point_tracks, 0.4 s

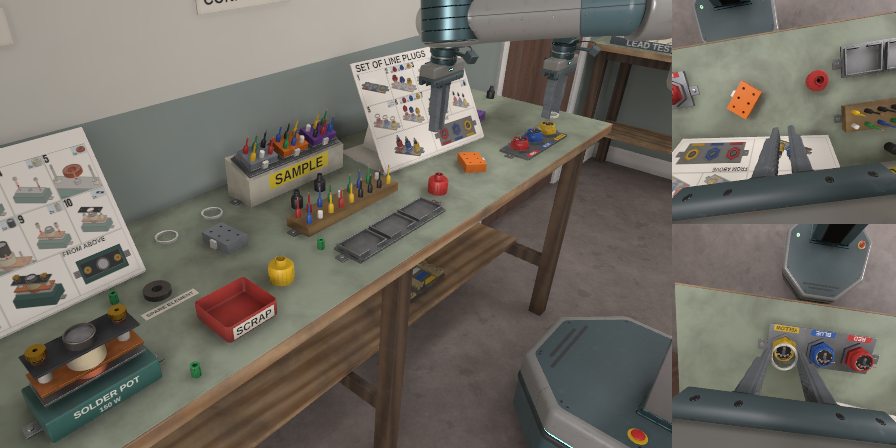R 653 -341 1679, 0 86 51, -70 37 -61, 49. L 263 -257 1443, -1 86 52, -70 37 -61, 16. Base. Camera 651, 0 -86 -52
0: (557.8, 71.4, 1.617)
1: (554.8, 108.1, 1.700)
2: (544.4, 113.6, 1.658)
10: (440.4, 79.2, 1.381)
11: (431.6, 126.4, 1.432)
12: (439.5, 122.9, 1.454)
base: (0.000, 0.000, 0.000)

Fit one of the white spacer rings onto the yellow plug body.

0: (557.0, 74.6, 1.624)
1: (553.8, 111.1, 1.706)
2: (543.8, 116.4, 1.665)
10: (440.3, 79.2, 1.381)
11: (431.6, 126.5, 1.432)
12: (439.5, 122.9, 1.454)
